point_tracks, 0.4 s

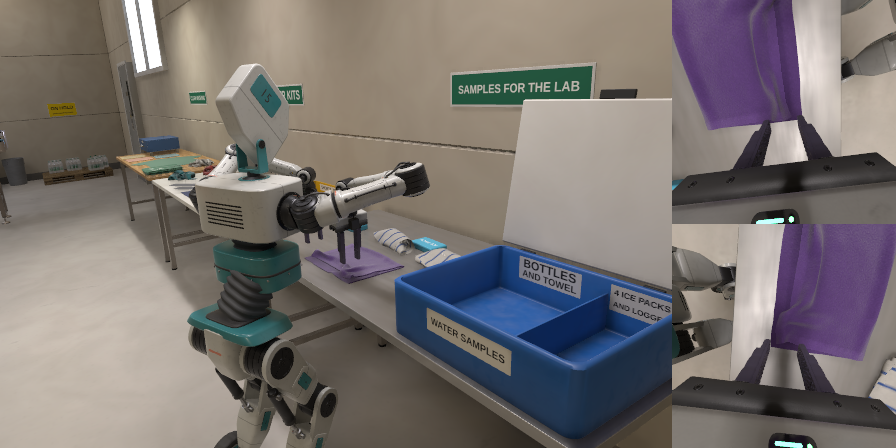R 50 119 1720, 5 93 37, 85 -24 47, 50. L -89 57 1966, 10 95 30, -84 24 -48, 50. Base. Camera 687, -7 -96 -28
0: (347.6, 225.2, 1.675)
1: (340.7, 259.3, 1.703)
2: (357.3, 254.0, 1.736)
10: (309.6, 208.8, 1.930)
11: (305.4, 239.4, 1.949)
12: (320.3, 235.0, 1.983)
base: (0.000, 0.000, 0.000)

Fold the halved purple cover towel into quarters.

0: (356.0, 223.0, 1.697)
1: (348.7, 256.3, 1.728)
2: (366.9, 252.5, 1.748)
10: (311.3, 209.8, 1.917)
11: (306.6, 240.4, 1.939)
12: (322.4, 236.5, 1.966)
